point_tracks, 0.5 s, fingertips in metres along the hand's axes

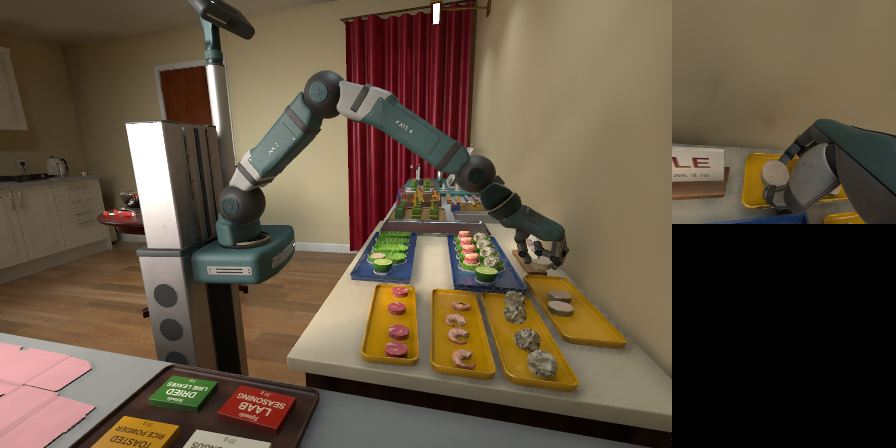R 433 78 695, 30 82 48, 70 15 -70, 20, tips 15 22 124, 15 70 125, 6 43 69. Base. Camera 314, -4 -97 -23
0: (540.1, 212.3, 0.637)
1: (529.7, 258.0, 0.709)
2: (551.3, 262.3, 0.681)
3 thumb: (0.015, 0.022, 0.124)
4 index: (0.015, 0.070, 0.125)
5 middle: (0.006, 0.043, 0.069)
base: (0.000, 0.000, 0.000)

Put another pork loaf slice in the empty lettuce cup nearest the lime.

0: (484.7, 186.4, 0.696)
1: (478.4, 230.8, 0.768)
2: (489.7, 233.4, 0.752)
3 thumb: (0.015, 0.025, 0.124)
4 index: (0.015, 0.067, 0.125)
